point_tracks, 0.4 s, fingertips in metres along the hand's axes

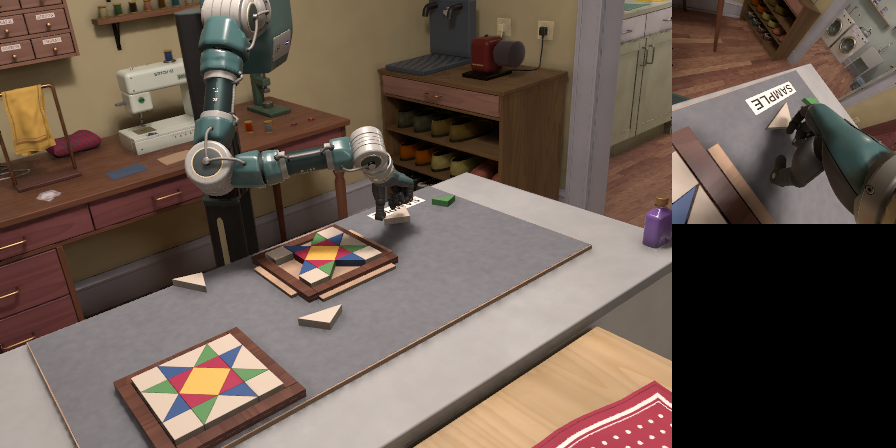R 121 -20 1460, 8 90 42, 50 -40 76, 23, tips 16 20 106, 17 73 107, 6 43 74, -10 40 65, -21 39 59. Base. Camera 664, -9 -90 -42
0: (385.2, 165.1, 1.409)
1: (383.6, 217.9, 1.444)
2: (391.8, 210.7, 1.476)
3 thumb: (0.016, 0.020, 0.106)
4 index: (0.017, 0.073, 0.107)
5 middle: (0.006, 0.043, 0.074)
6 ring: (-0.010, 0.040, 0.065)
7 little: (-0.021, 0.039, 0.059)
base: (0.000, 0.000, 0.000)

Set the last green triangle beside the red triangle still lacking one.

0: (418.7, 152.9, 1.468)
1: (419.3, 204.1, 1.500)
2: (420.9, 196.9, 1.537)
3 thumb: (0.017, 0.021, 0.106)
5 middle: (0.006, 0.043, 0.075)
6 ring: (-0.010, 0.040, 0.066)
